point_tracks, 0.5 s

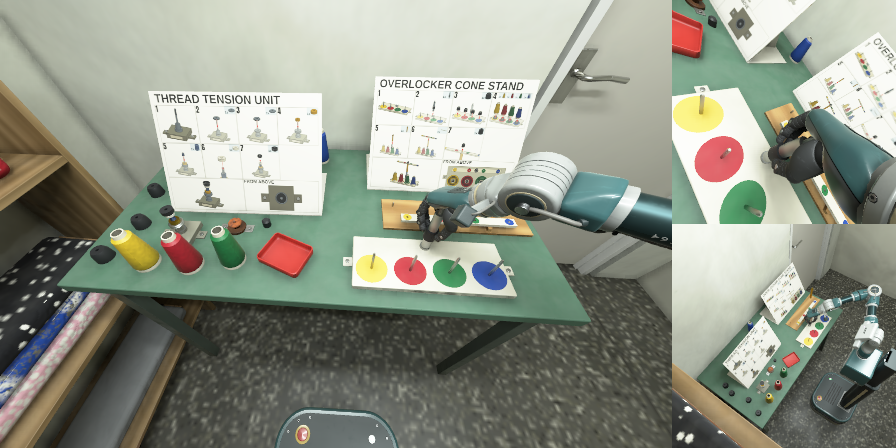R 212 13 534, 1 66 75, -46 -67 59, 24, tips 15 28 125, 24 66 125, 6 67 125, -10 40 66, -21 39 59. Base. Head 3 49. Camera 494, 0 -66 -75
0: (450.3, 187.3, 0.444)
1: (438.3, 236.0, 0.521)
2: (424.5, 222.5, 0.547)
3: (0.015, 0.028, 0.125)
4: (0.024, 0.066, 0.125)
5: (0.006, 0.067, 0.125)
6: (-0.010, 0.040, 0.066)
7: (-0.021, 0.039, 0.059)
base: (0.000, 0.000, 0.000)
head: (0.052, 0.853)

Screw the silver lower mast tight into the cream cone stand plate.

0: (450.8, 187.4, 0.443)
1: (433.7, 233.7, 0.526)
2: (428.8, 224.9, 0.542)
3: (0.016, 0.046, 0.120)
4: (0.023, 0.058, 0.124)
5: (0.006, 0.060, 0.123)
6: (-0.010, 0.040, 0.063)
7: (-0.021, 0.039, 0.056)
